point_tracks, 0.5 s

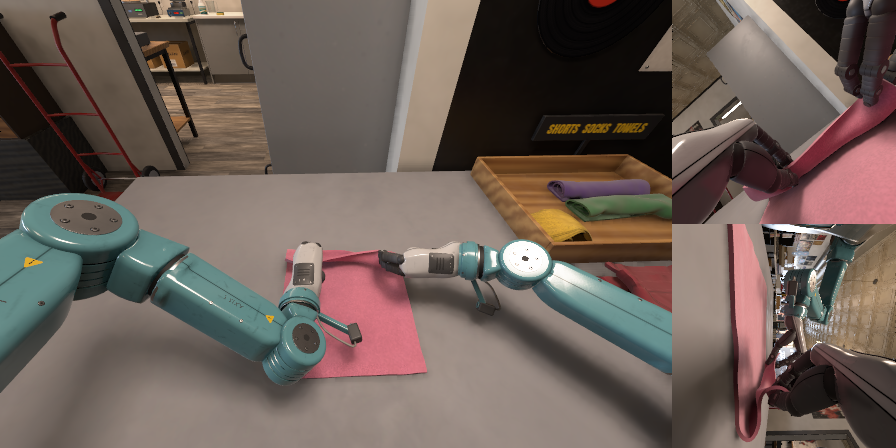R 105 70 535, -48 -3 88, -87 -4 -48, 0, tips 18 40 125, 23 54 126, 5 50 125. L -41 76 554, 4 5 100, 7 100 -6, 0, tips 14 -38 126, 21 -52 126, 3 -48 126. Base. Head 0 43. Camera 1285, 0 -73 -68
0: (434.3, 268.3, 0.430)
1: (390.2, 257.2, 0.540)
2: (382.6, 257.5, 0.530)
3: (0.018, 0.040, 0.125)
4: (0.023, 0.054, 0.126)
5: (0.005, 0.050, 0.125)
10: (307.4, 265.0, 0.435)
11: (315.8, 263.7, 0.554)
12: (315.2, 254.2, 0.555)
13: (0.014, -0.038, 0.126)
14: (0.021, -0.052, 0.126)
15: (0.003, -0.048, 0.126)
base: (0.000, 0.000, 0.000)
head: (0.000, 0.749)

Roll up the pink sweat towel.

0: (434.8, 268.3, 0.429)
1: (394.2, 257.1, 0.544)
2: (379.1, 257.6, 0.525)
3: (0.015, 0.029, 0.124)
4: (0.020, 0.064, 0.125)
5: (0.004, 0.064, 0.125)
10: (307.3, 265.0, 0.435)
11: (315.7, 263.7, 0.554)
12: (315.1, 254.2, 0.555)
13: (0.019, -0.074, 0.108)
14: (0.019, -0.029, 0.114)
15: (0.006, -0.035, 0.119)
